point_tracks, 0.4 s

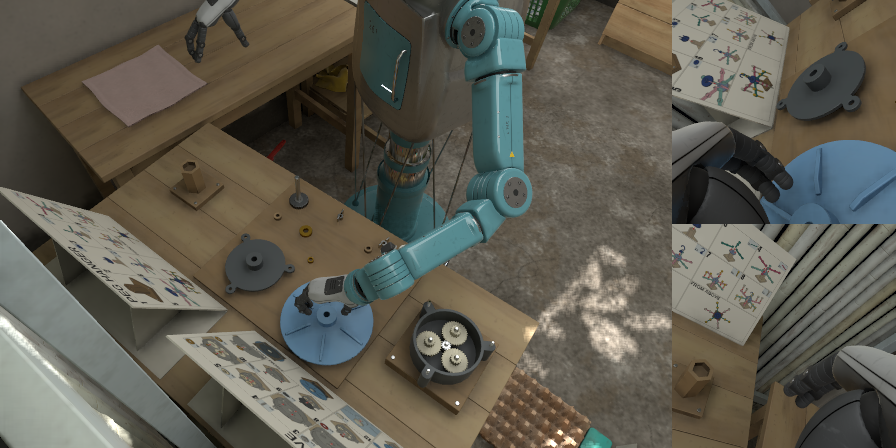R -266 -404 1104, -1 58 81, -88 38 -28, 96, tips 15 -12 123, 21 106 124, 4 106 125. L -19 174 984, -4 58 81, 99 13 -5, 58, tips 15 -10 125, 21 -84 125, 4 -84 126. Camera 973, 1 -58 -81
0: (209.5, -1.7, 1.007)
1: (243.5, 41.5, 1.121)
2: (195.9, 55.4, 1.088)
3: (0.015, -0.012, 0.123)
4: (0.021, 0.106, 0.124)
5: (0.004, 0.106, 0.125)
10: (327.3, 279.0, 0.887)
11: (344.8, 309.8, 0.982)
12: (307.1, 304.6, 0.986)
13: (0.015, -0.010, 0.125)
14: (0.021, -0.084, 0.125)
15: (0.004, -0.084, 0.126)

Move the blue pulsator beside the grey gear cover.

0: (209.5, -1.8, 1.007)
1: (243.6, 41.5, 1.121)
2: (196.0, 55.4, 1.088)
10: (327.6, 280.2, 0.890)
11: (344.3, 311.0, 0.986)
12: (307.3, 305.7, 0.989)
13: (0.015, -0.012, 0.125)
14: (0.021, -0.082, 0.126)
15: (0.004, -0.083, 0.125)
